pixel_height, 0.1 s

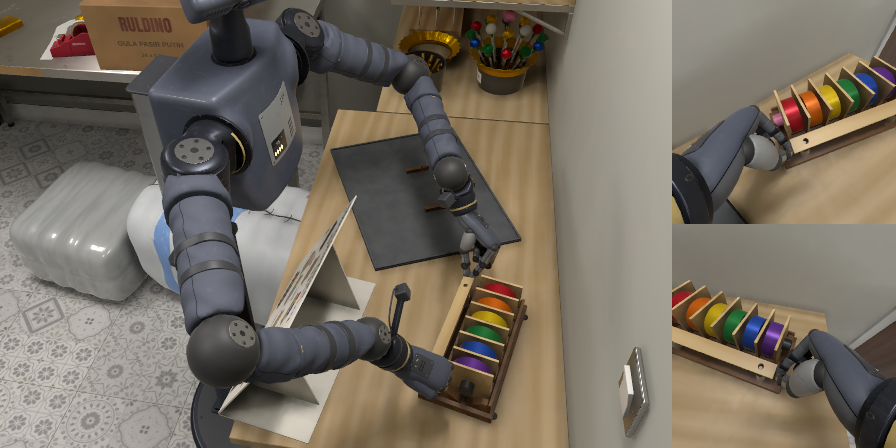R 135 1082 707, 10 90 42, 90 9 -42, 0, tips 14 38 123, 18 49 125, 7 44 68, -10 41 61, -21 40 55. L 245 1083 955, -25 90 -35, -91 -9 41, 0, tips 14 -40 124, 17 -51 126, 7 -43 69, -10 -41 61, -22 -40 55. Base. Camera 1170, -3 69 72, 100 4 0

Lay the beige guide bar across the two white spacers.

R433370088504499509500t501504499i500503500m500500499r500500499l500500500 L470273089504501509500t500497499i501504499m500500500r500500500l500500500 B500500500
